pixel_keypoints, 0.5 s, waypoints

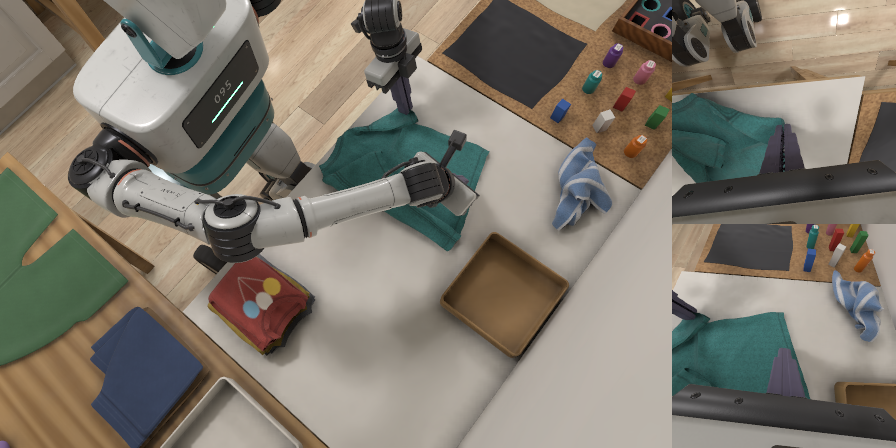R 253 -84 1088, 45 -8 89, 70 65 -30, 0. L 154 -263 1195, 27 47 84, 60 -76 23, 3. Base. Camera 1065, -10 -35 -93

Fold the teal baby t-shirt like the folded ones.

R617391535630388530638400528 L556265502569319500565327501 B500500500
